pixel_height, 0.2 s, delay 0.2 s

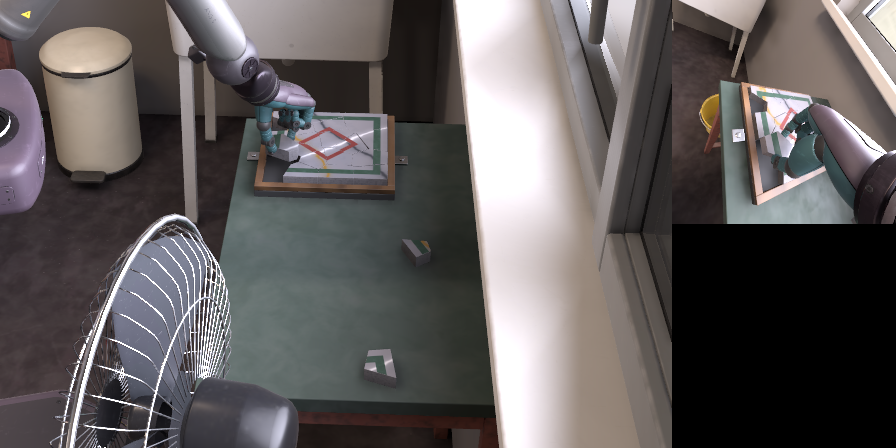R -80 990 1536, 1 100 2, 63 -2 78, 18, tips 15 24 124, 15 70 125, 6 45 63, -10 43 56, -22 42 51. Base. Camera 1052, 1 60 80, 100 -1 0

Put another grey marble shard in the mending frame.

R280144052499500499485t501517496i502484496m500500500r500500500l501500500 B500500500
